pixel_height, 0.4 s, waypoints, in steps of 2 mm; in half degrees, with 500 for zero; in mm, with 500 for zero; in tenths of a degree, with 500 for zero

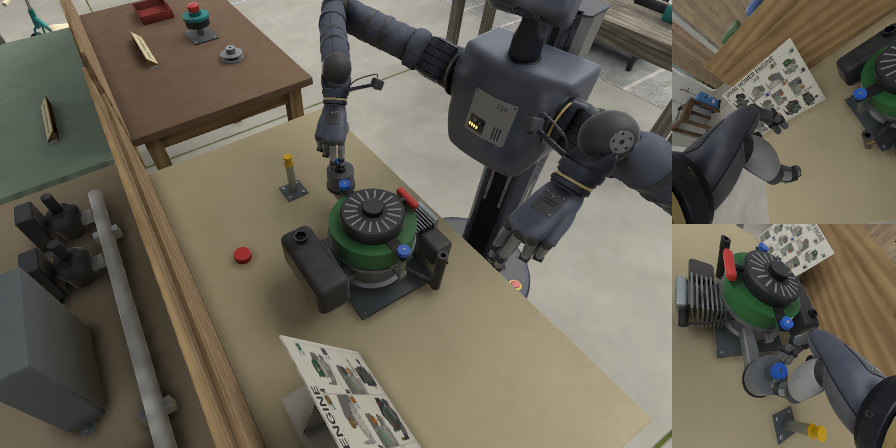R -21 692 809, 0 100 1, -15 1 -99, 33, tips 15 23 124, 24 71 126, 7 71 125, -10 40 66, -21 39 60. L 277 566 411, 0 100 0, 79 0 61, 63, tips 15 -8 124, 24 -85 125, 6 -85 125, -10 -40 66, -21 -39 60. Base. Camera 1639, -3 76 65, 100 4 0

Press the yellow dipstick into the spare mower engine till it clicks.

R338158473500420500501t500500500i500500500m500500500r500500500l501500499 L511249536t500500500i500500500m500499500r500500500l500500500 B500500500
